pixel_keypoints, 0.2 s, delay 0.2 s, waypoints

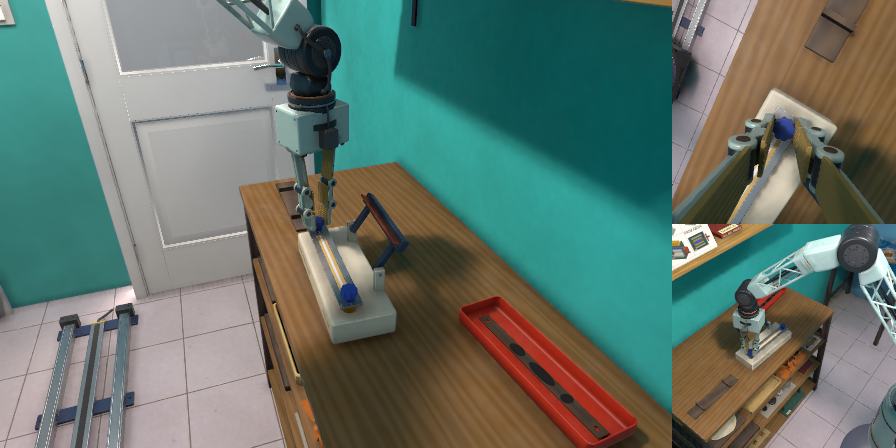R -41 -18 1007, 2 85 52, 79 -33 51, 26. Camera 613, -2 -85 -52

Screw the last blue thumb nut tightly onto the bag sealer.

R478408500475486511485486488
